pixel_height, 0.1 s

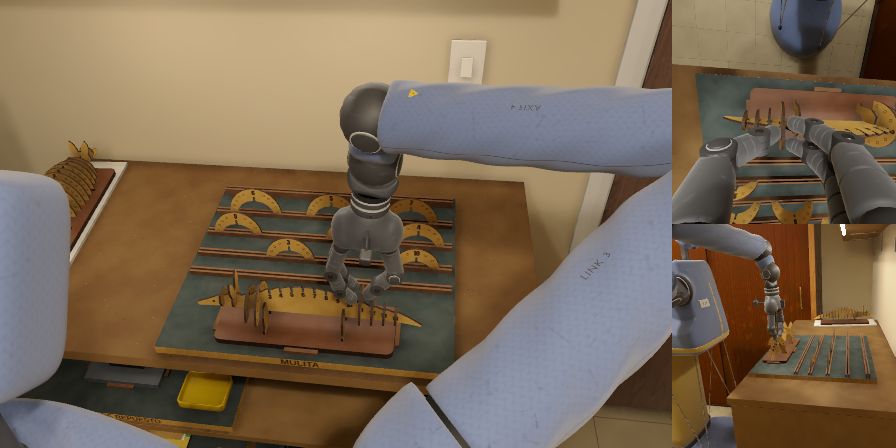R 12 776 740, -9 100 -1, -99 -9 14, 6, tips 0 -15 176, 15 13 178, -15 14 178. Base. Camera 905, -2 65 76, 100 4 0

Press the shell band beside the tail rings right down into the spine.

R360281146500500500503t500500500i500502500m500502500 B500500500
